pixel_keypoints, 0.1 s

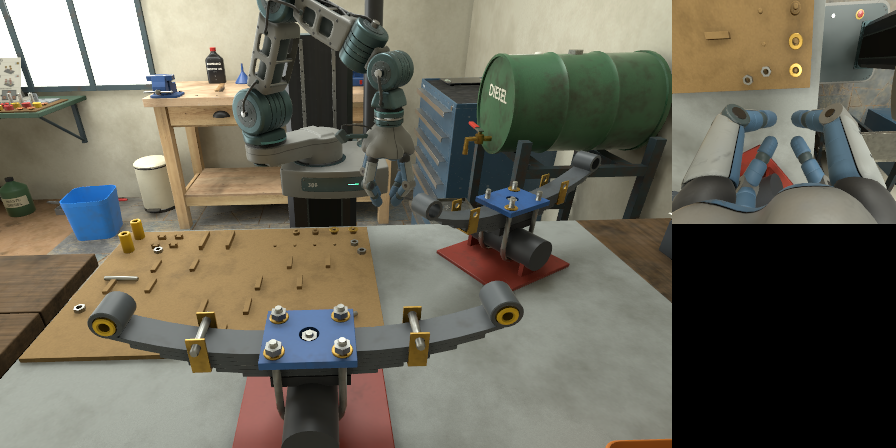R 111 -64 916, 2 89 46, 72 -33 60, 34, tips 0 -26 158, 27 0 157, 0 27 158, -26 0 157. Base. Camera 487, -2 -89 -46

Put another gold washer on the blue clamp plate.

R528389521518472518536459521t500500500i500500500m500501500r500500500 B500500500
